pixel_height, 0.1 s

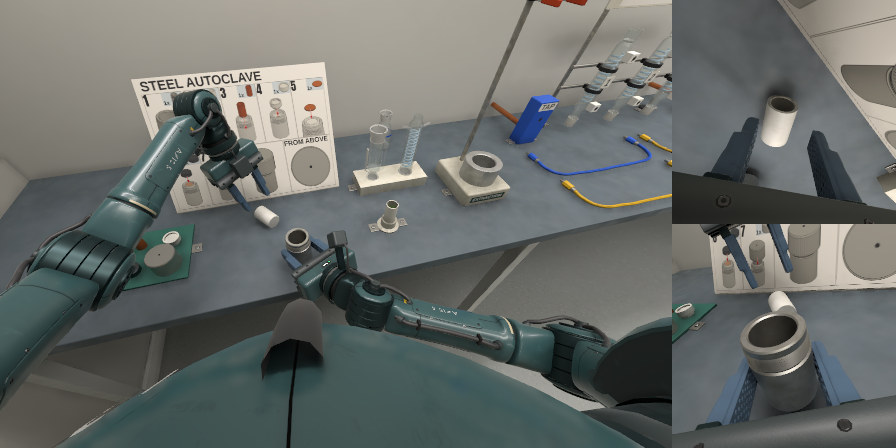R -77 449 318, -60 30 74, 77 0 63, 49. L -186 424 443, 28 96 -7, 63 -13 77, 47. Base. Head -7 49. Camera 493, 0 76 65, 100 0 0

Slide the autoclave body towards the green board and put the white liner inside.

R298247045500500500490 L255200058500501500500 B500500500
